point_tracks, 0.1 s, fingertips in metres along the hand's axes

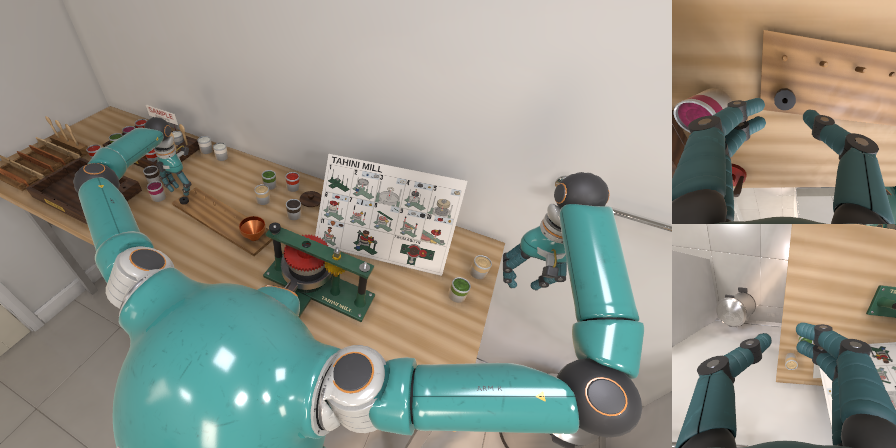R 389 117 762, -2 70 71, -95 -24 20, 27, tips 0 -23 146, 12 21 146, -12 22 147. L -546 -122 1290, -2 70 71, 86 37 -34, 42, tips 0 30 146, 12 -29 147, -12 -29 147. Base. Camera 926, 3 -70 -71
0: (549.2, 241.0, 0.677)
1: (536.0, 282.9, 0.758)
2: (511.9, 276.8, 0.767)
3 thumb: (0.000, -0.023, 0.146)
4 index: (0.012, 0.021, 0.146)
5 middle: (-0.012, 0.022, 0.147)
10: (168.1, 159.5, 1.205)
11: (184.8, 191.0, 1.280)
12: (172.1, 185.0, 1.301)
13 thumb: (0.000, 0.030, 0.146)
14 index: (0.012, -0.029, 0.147)
15 middle: (-0.012, -0.029, 0.147)
base: (0.000, 0.000, 0.000)

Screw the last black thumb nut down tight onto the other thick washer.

0: (549.3, 241.1, 0.677)
1: (536.1, 283.0, 0.758)
2: (511.9, 276.9, 0.767)
10: (168.7, 159.6, 1.205)
11: (185.1, 191.0, 1.280)
12: (172.4, 184.9, 1.301)
15 middle: (-0.012, -0.028, 0.147)
